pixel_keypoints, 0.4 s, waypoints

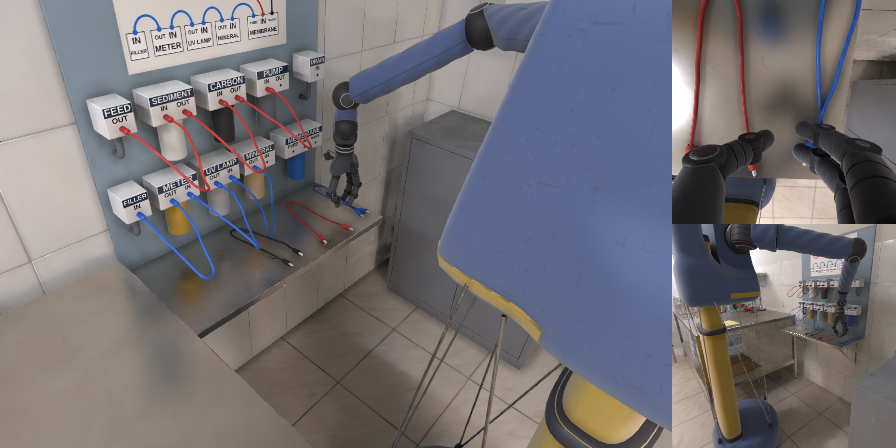R 23 -84 1553, -3 83 56, 70 -38 61, 23, tips 0 -23 176, 15 22 178, -15 22 178. Base. Camera 1644, 4 -82 -57

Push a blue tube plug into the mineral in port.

R514411531507459532516452531t500500500i500500500m500500500 B500500500
